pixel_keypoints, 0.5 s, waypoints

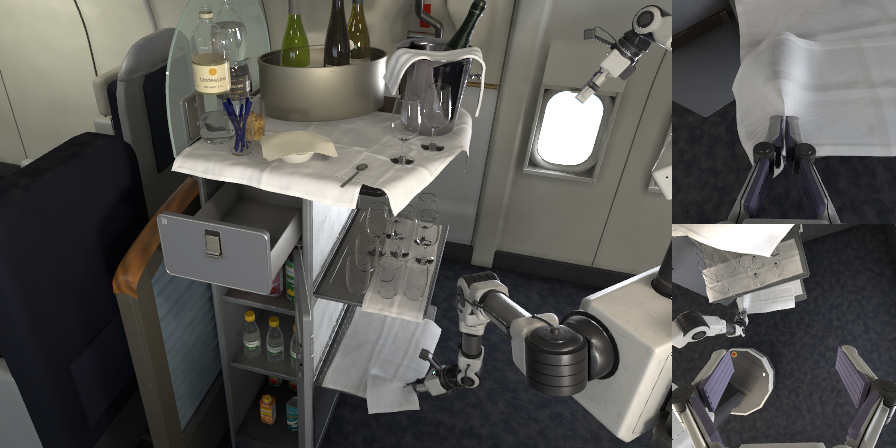R 619 -322 1443, -50 63 60, 47 -39 79, 96. L 220 493 1718, -70 38 61, 48 -39 79, 2. Camera 1804, 2 -84 -55

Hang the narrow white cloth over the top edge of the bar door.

R780252500740316500745301500 L593742396557759392553764385
